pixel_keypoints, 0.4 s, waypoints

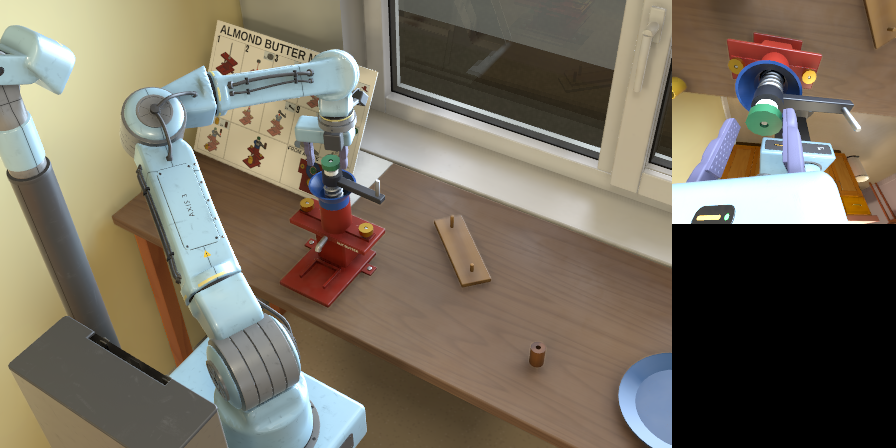R 9 -117 1634, 7 73 68, 97 12 -23, 53. Camera 1295, -7 -73 -68

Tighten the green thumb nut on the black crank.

R497319508487410493517384522
